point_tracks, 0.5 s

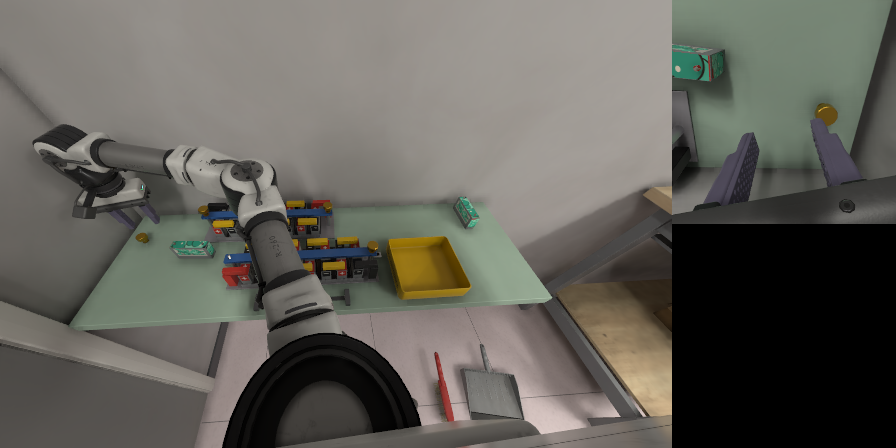R -517 -7 600, -5 61 79, -94 24 -25, 48. Base. Head -6 48. Camera 543, 0 -66 -75
0: (108.6, 187.1, 0.505)
1: (156.3, 217.3, 0.608)
2: (127.0, 223.3, 0.591)
base: (0.000, 0.000, 0.000)
head: (-0.108, 0.845)

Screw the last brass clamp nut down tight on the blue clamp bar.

0: (98.0, 197.6, 0.536)
1: (144.3, 220.5, 0.647)
2: (117.5, 234.2, 0.615)
